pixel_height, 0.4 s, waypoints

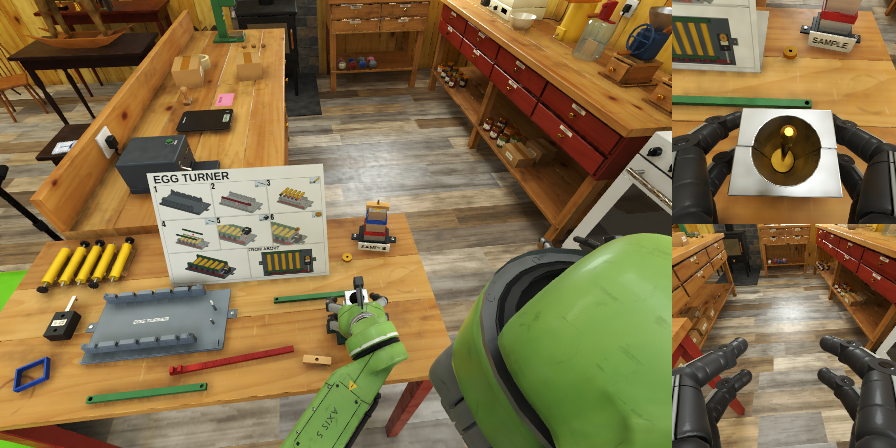R 543 603 482, -5 42 91, 100 0 6, 69, tips 18 -43 146, 18 43 146, -18 43 146, -18 -42 146. L 41 661 357, -7 73 68, 99 0 11, 74, tips 18 45 147, 18 -45 147, -18 -44 146, -18 45 146. Base. Camera 732, 0 73 68, 100 0 0

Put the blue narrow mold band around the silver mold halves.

R559247129500500500501t500500500i500500500m500500500r500500500 L356310090500500500506t500503500i500497500m500496500r500503500 B500500500
